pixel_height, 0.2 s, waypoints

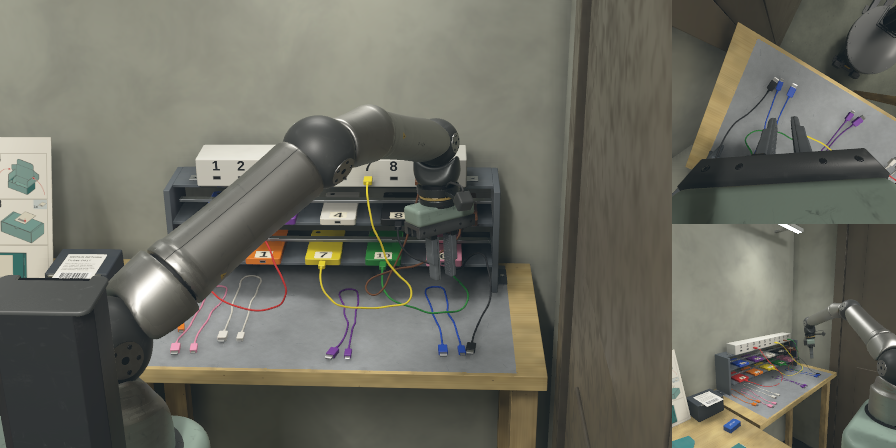R 154 840 1699, 5 99 -10, -88 0 -48, 19. Camera 978, -1 40 91, 100 3 0

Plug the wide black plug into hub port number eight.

R454287109502543501500
